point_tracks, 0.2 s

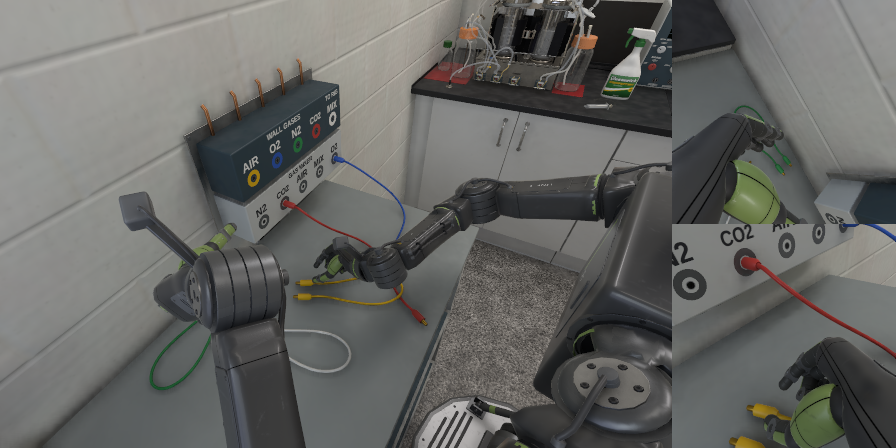R -45 115 840, -69 54 48, 0 -66 75, 17, tips 16 25 124, 15 70 125, 6 44 74, -10 40 66, -21 39 60. L -192 47 489, -11 -33 94, 74 -65 -15, 96, tips 15 12 123, 21 -106 124, 4 -106 125, -13 -107 122, -28 -104 102. Base. Camera 694, -4 -75 -66
0: (351.6, 245.2, 0.782)
1: (316.2, 276.3, 0.826)
2: (316.9, 264.7, 0.854)
3: (0.016, 0.025, 0.124)
4: (0.015, 0.070, 0.125)
5: (0.006, 0.044, 0.074)
6: (-0.010, 0.040, 0.066)
7: (-0.021, 0.039, 0.060)
10: (170.5, 302.6, 0.377)
11: (227.9, 229.6, 0.481)
12: (171.8, 281.9, 0.498)
13: (0.015, 0.012, 0.123)
14: (0.021, -0.106, 0.124)
15: (0.004, -0.106, 0.125)
16: (-0.013, -0.107, 0.122)
17: (-0.028, -0.104, 0.102)
base: (0.000, 0.000, 0.000)

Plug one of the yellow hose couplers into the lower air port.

0: (347.7, 247.2, 0.790)
1: (313.0, 278.2, 0.834)
2: (313.7, 266.6, 0.862)
3: (0.015, 0.025, 0.124)
5: (0.006, 0.043, 0.074)
